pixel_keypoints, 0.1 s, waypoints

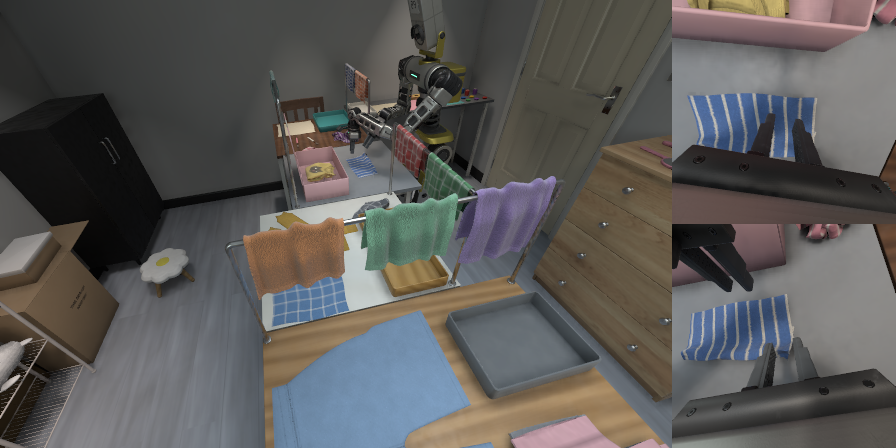R 182 -482 1718, -53 79 31, -35 -54 76, 26. L 94 -433 1644, -3 77 63, -7 -63 77, 26. Base. Camera 1583, -6 -77 -64

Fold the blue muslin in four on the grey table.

R537355496528384498525380498 L519362479516389480517395480 B500500500
